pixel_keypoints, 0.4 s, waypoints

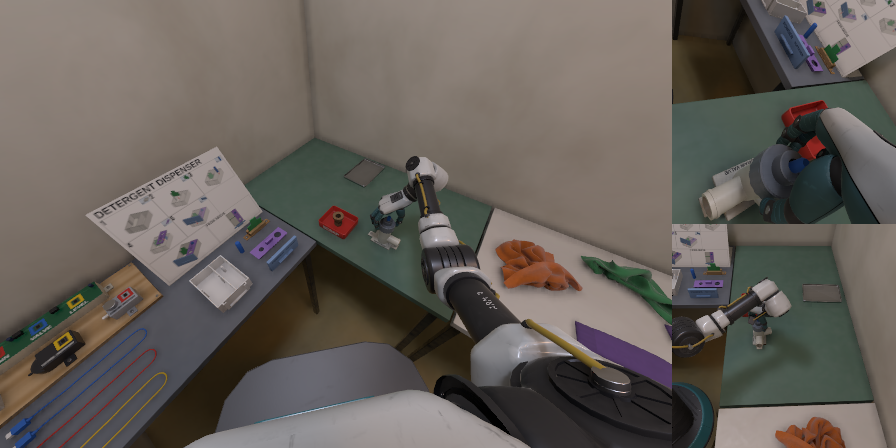R 183 0 807, 0 64 77, -100 3 -3, 55, tips 15 11 124, 24 82 126, 7 81 125, -10 40 66, -21 39 60. Base. Camera 719, 0 -64 -77

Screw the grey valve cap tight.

R556463499558499498542499500t501518497i499493499m499492498r500500497l500500497 B500500500
